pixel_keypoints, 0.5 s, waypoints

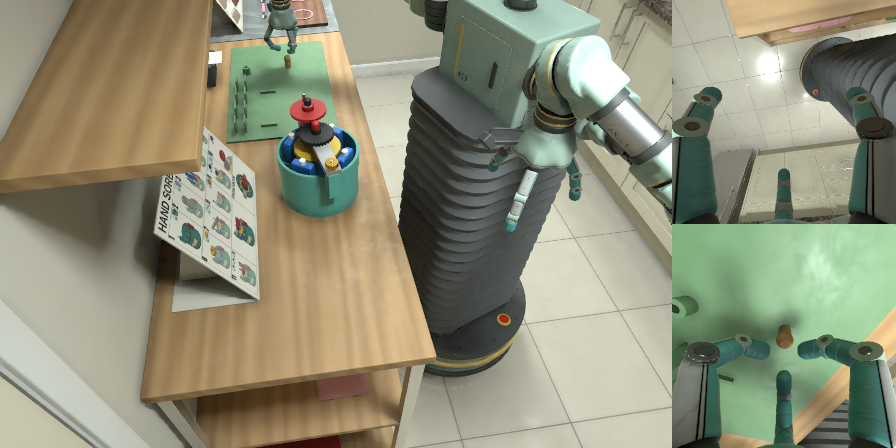R -170 -596 1648, 3 67 75, 100 -3 -1, 34, tips 0 -25 133, 22 12 132, -22 13 132. L 326 -52 824, 3 66 75, -47 -65 59, 142, tips 0 82 147, 71 -41 147, -71 -41 147. Base. Camera 1780, -3 -66 -75

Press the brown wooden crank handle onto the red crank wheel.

R446191507444242506457242507t500500500i500500500m500500500 L708370500656412500723499500t500500500i500500500m500500500 B500500500
